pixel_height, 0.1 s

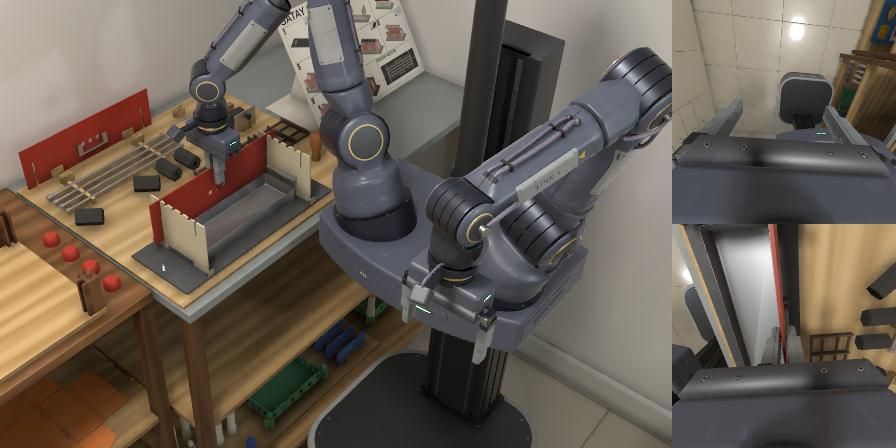R -228 1067 1413, 0 100 0, -77 0 64, 8. L 168 903 833, 0 100 0, -77 0 64, 110. Base. Camera 1178, 1 64 76, 100 -2 0

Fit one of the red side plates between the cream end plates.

R216175110500500500512 L443332276500500500500
